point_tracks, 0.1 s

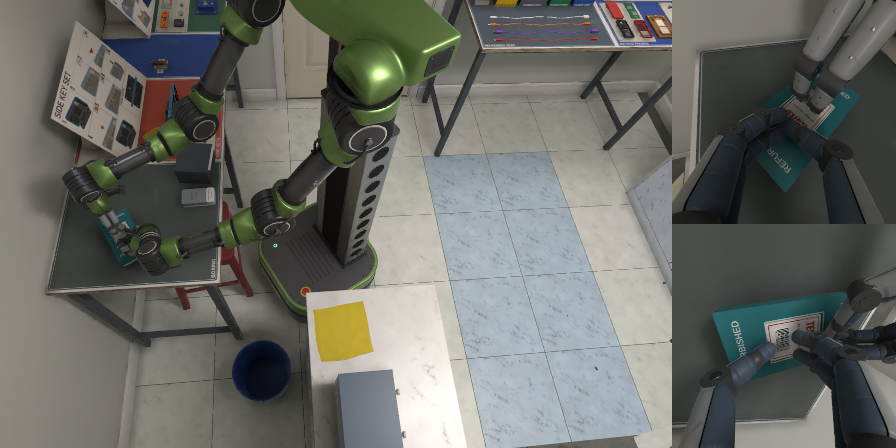R -683 5 1380, 12 67 74, 57 56 -60, 17, tips 0 -17 145, 12 17 147, -12 17 147. L -643 53 1357, -78 10 61, 25 -85 46, 0, tips 0 5 145, 12 -5 146, -12 -4 145. Base. Camera 1332, 6 -46 -89
0: (94.9, 197.2, 1.291)
1: (113.2, 221.2, 1.391)
2: (116.5, 228.0, 1.369)
3: (0.000, -0.017, 0.145)
4: (0.012, 0.017, 0.147)
5: (-0.012, 0.017, 0.147)
10: (144.7, 237.1, 1.284)
11: (125.6, 237.5, 1.362)
12: (122.6, 243.2, 1.353)
13: (0.000, 0.005, 0.145)
14: (0.012, -0.005, 0.146)
15: (-0.012, -0.004, 0.145)
base: (0.000, 0.000, 0.000)

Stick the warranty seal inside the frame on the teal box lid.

0: (93.3, 195.4, 1.287)
1: (110.6, 217.1, 1.393)
2: (116.0, 227.9, 1.360)
3: (0.000, -0.031, 0.145)
4: (0.012, 0.025, 0.147)
5: (-0.012, 0.025, 0.147)
10: (146.0, 233.6, 1.264)
11: (126.7, 234.2, 1.342)
12: (123.6, 240.0, 1.333)
13: (0.000, 0.002, 0.144)
14: (0.012, -0.004, 0.146)
15: (-0.012, -0.003, 0.146)
